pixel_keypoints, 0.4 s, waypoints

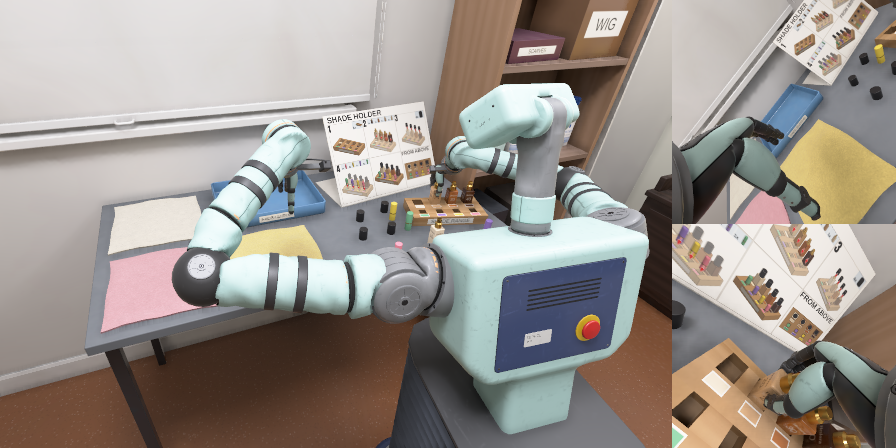R 326 -109 1300, -4 83 55, -10 -56 83, 25, tips 13 20 105, 18 57 105, 3 58 106. L -112 -59 922, -4 83 56, 25 55 -79, 81, tips 13 10 103, 18 -89 104, 3 -89 105. Base. Camera 707, 4 -82 -56

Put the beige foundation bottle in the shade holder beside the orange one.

R605402504599456508596449499t501517496i499489497m500494498 L449389500 B500500500
